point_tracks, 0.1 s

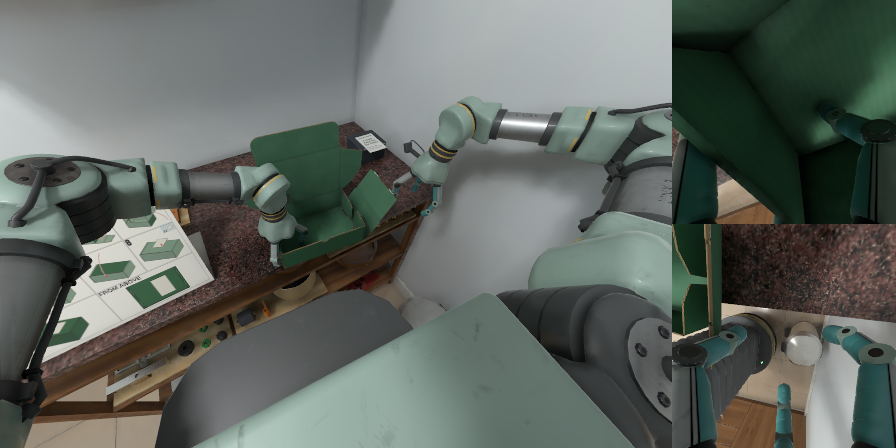R 220 -74 658, -21 61 76, 98 8 21, 96, tips 0 -55 147, 49 28 147, -48 28 146. L -151 70 651, -3 63 78, 91 -30 28, 78, tips 0 52 146, 38 -23 146, -38 -24 146. Base. Head -24 51. Camera 1391, 0 -62 -78
0: (431.9, 164.5, 0.566)
1: (391.7, 195.8, 0.646)
2: (427.4, 199.7, 0.670)
3: (0.000, -0.055, 0.147)
4: (0.049, 0.028, 0.147)
5: (-0.048, 0.028, 0.146)
10: (275.7, 220.7, 0.557)
11: (299.1, 241.6, 0.664)
12: (266.0, 252.7, 0.637)
13: (0.000, 0.052, 0.146)
14: (0.038, -0.023, 0.146)
15: (-0.038, -0.024, 0.146)
base: (0.000, 0.000, 0.000)
head: (-0.422, 0.898)

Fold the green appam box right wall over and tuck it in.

0: (414.8, 157.9, 0.547)
1: (377.5, 194.5, 0.622)
2: (414.9, 193.6, 0.652)
3: (0.000, -0.059, 0.146)
5: (-0.049, 0.028, 0.146)
10: (276.9, 222.5, 0.564)
11: (298.5, 243.9, 0.670)
12: (265.7, 254.2, 0.640)
13: (0.000, 0.050, 0.147)
14: (0.042, -0.024, 0.147)
15: (-0.041, -0.024, 0.147)
